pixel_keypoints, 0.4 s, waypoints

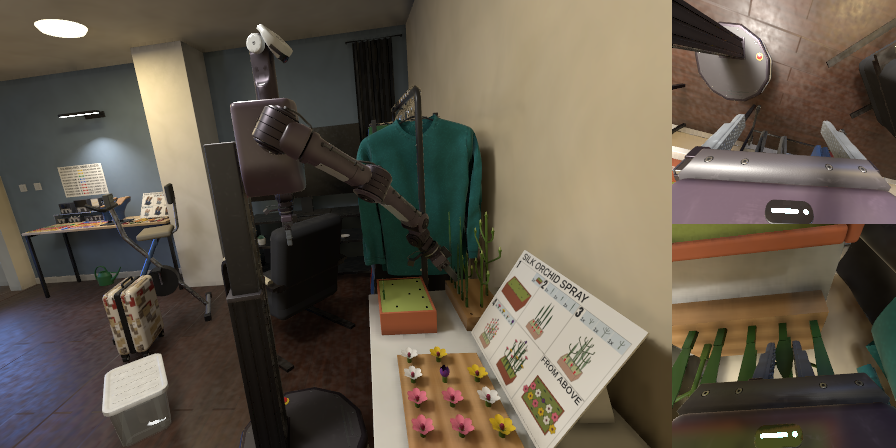R 439 193 1210, 68 72 13, 8 -25 97, 24. L -212 71 1507, 10 97 23, -14 -22 97, 110. Base. Camera 614, -10 -97 -24

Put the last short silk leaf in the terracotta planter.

R593517486615553497613550478 L450484500453516500453527500 B500500500
